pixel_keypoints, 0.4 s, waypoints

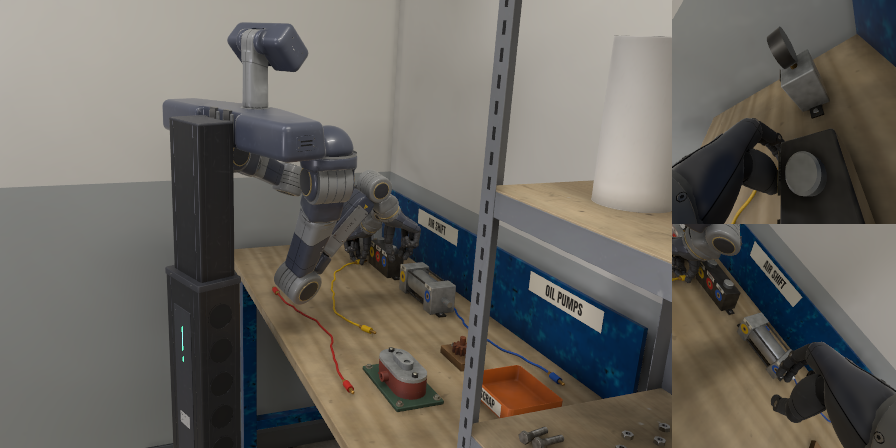R 164 83 1773, -3 96 28, 76 -16 63, 26, tips 15 27 124, 24 68 125, 7 68 125, -10 40 66, -21 39 60. L 77 119 2230, -3 96 28, 64 23 -74, 8, tips 13 -32 125, 24 -54 126, 7 -56 125, -10 -41 57, -21 -40 52. Base. Camera 745, 3 -96 -28

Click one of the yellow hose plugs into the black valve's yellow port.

R563480500555547502565543499t499500500m500499500r500500500l500500500 L523493498524545500520543496t512447466i492526485m497523485r500499499l500499499 B500500500
